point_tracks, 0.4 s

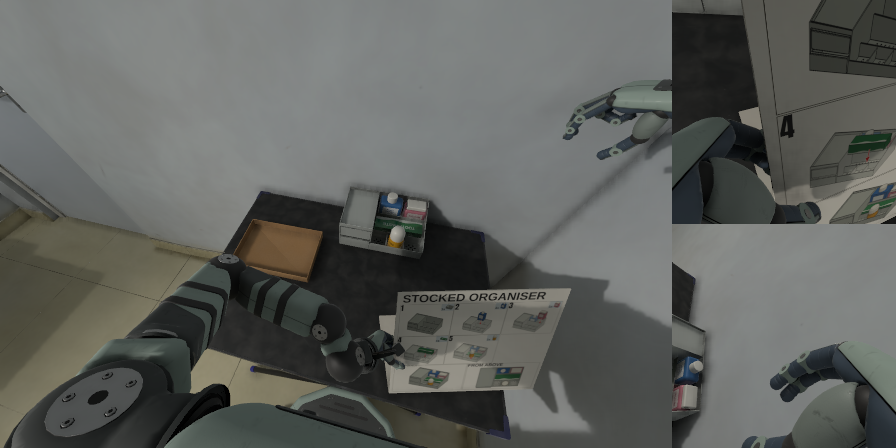R 396 -128 398, -2 40 91, -61 -73 31, 40, tips 12 13 105, 20 66 106, 6 65 105, -8 34 55. L 147 314 598, 70 65 29, 3 39 -92, 25, tips 13 -21 105, 20 -58 105, 5 -58 105, -8 -34 55. Base. Head 13 51. Camera 1503, 0 -62 -78
0: (686.5, 66.7, 0.288)
1: (606.4, 153.2, 0.389)
2: (571.0, 129.0, 0.407)
3: (0.012, 0.013, 0.105)
4: (0.020, 0.066, 0.106)
5: (0.006, 0.065, 0.105)
6: (-0.008, 0.034, 0.055)
10: (363.1, 329.8, 0.563)
11: (400.0, 365.1, 0.577)
12: (395.2, 348.6, 0.619)
13: (0.013, -0.021, 0.105)
14: (0.020, -0.058, 0.105)
15: (0.005, -0.058, 0.105)
16: (-0.008, -0.034, 0.055)
base: (0.000, 0.000, 0.000)
head: (0.226, 0.896)

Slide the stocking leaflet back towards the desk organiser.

0: (686.6, 66.6, 0.288)
1: (606.5, 153.2, 0.388)
2: (570.8, 128.8, 0.407)
3: (0.012, 0.012, 0.105)
10: (364.5, 330.0, 0.563)
11: (400.5, 362.8, 0.584)
12: (397.1, 351.1, 0.613)
13: (0.013, -0.027, 0.105)
14: (0.020, -0.052, 0.105)
15: (0.005, -0.048, 0.106)
16: (-0.008, -0.034, 0.056)
